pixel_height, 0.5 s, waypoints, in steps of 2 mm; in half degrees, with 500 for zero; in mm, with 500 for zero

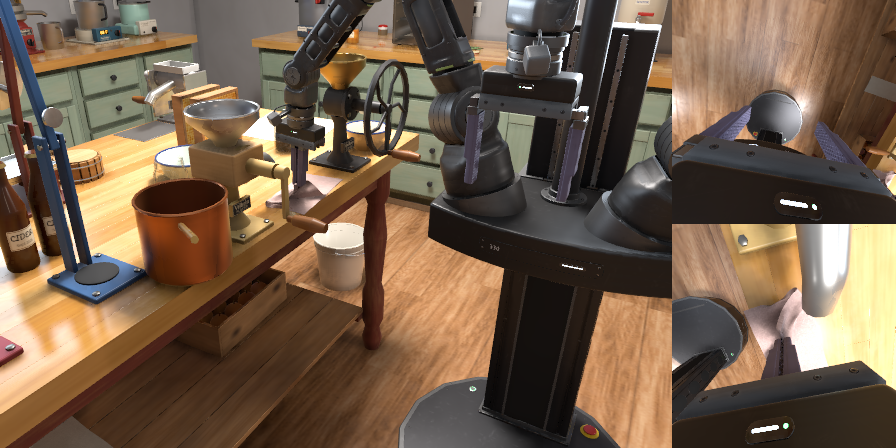R -92 513 1270, -5 100 4, -85 -7 52, 3. L 239 281 689, 0 100 0, -86 0 51, 110. Camera 1427, 0 45 89, 100 0 0

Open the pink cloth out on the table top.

R269166466509444508503 L514180573
